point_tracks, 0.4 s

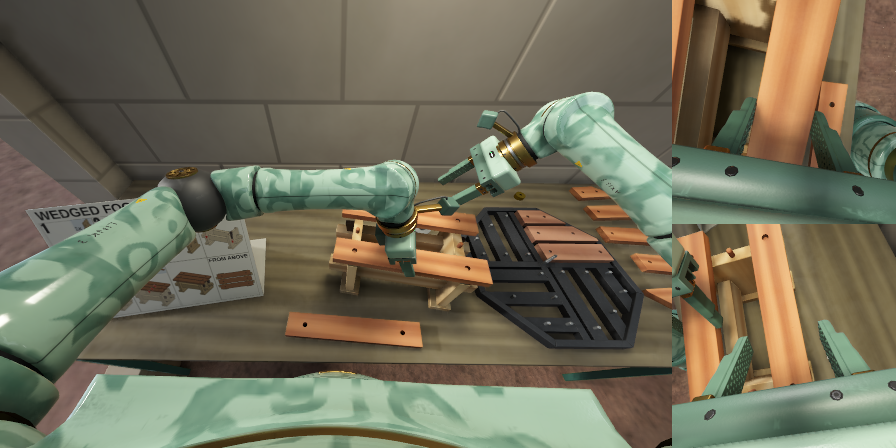R 247 -74 505, -58 41 70, 18 -78 60, 68. L 157 74 489, 37 61 70, -18 78 -60, 55. Base. Camera 617, 0 -61 -80
0: (505.7, 156.7, 0.421)
1: (448.3, 204.3, 0.478)
2: (443.7, 177.1, 0.531)
10: (397.8, 223.2, 0.405)
11: (408.2, 273.3, 0.466)
12: (407.7, 242.8, 0.511)
base: (0.000, 0.000, 0.000)

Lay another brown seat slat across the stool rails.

0: (505.6, 156.7, 0.421)
1: (448.3, 204.2, 0.478)
2: (443.7, 177.0, 0.532)
10: (397.1, 225.6, 0.412)
11: (407.2, 272.5, 0.476)
12: (406.9, 246.5, 0.515)
